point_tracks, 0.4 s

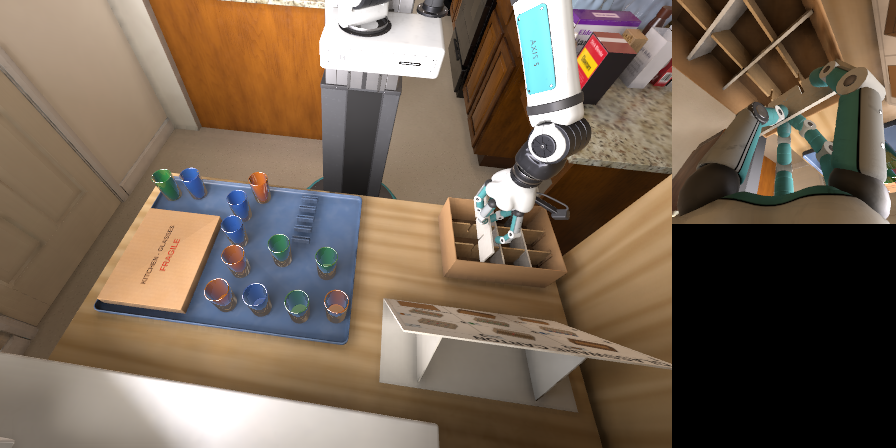R 370 -16 737, -4 52 85, -99 -12 3, 4, tips 0 -6 145, 55 -18 147, 7 10 145, -7 10 145, -54 -18 147. Base. Camera 1552, 2 -56 -83
0: (515.3, 185.5, 0.635)
1: (493.1, 217.1, 0.737)
2: (483.3, 215.9, 0.738)
3: (0.000, -0.006, 0.145)
4: (0.055, -0.018, 0.147)
5: (0.007, 0.010, 0.145)
6: (-0.007, 0.010, 0.145)
7: (-0.054, -0.018, 0.147)
base: (0.000, 0.000, 0.000)

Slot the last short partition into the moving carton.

0: (508.9, 188.5, 0.660)
1: (487.9, 220.3, 0.759)
2: (479.8, 219.4, 0.759)
3: (0.000, 0.004, 0.140)
4: (0.054, -0.017, 0.147)
5: (0.004, 0.005, 0.142)
6: (-0.002, 0.004, 0.142)
7: (-0.055, -0.018, 0.147)
